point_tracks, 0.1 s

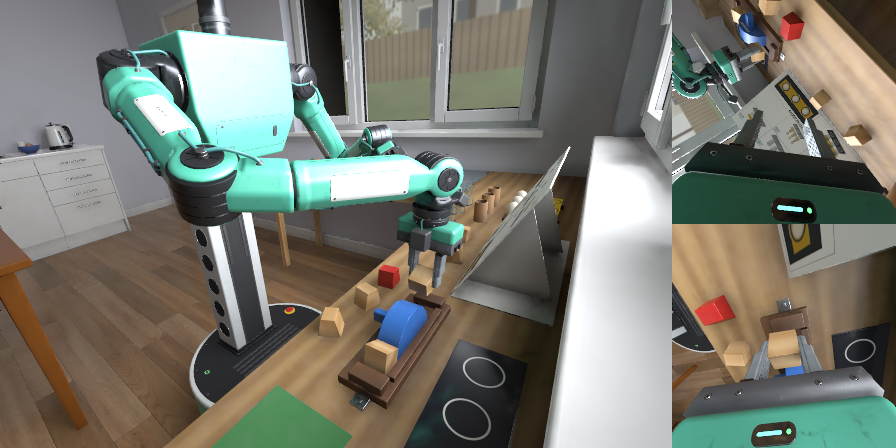R 177 104 634, 2 92 39, 74 25 -62, 39. L 194 -110 872, 32 76 -56, 43 41 80, 61. Base. Camera 430, -8 -93 -37
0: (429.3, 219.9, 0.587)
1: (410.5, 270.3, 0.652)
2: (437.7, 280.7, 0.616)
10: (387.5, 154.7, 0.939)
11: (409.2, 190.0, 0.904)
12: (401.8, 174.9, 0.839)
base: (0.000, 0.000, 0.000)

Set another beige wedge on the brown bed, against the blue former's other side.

0: (426.4, 225.8, 0.582)
1: (411.1, 279.0, 0.639)
2: (434.9, 286.5, 0.610)
10: (387.6, 154.7, 0.939)
11: (409.2, 190.0, 0.904)
12: (401.9, 174.9, 0.839)
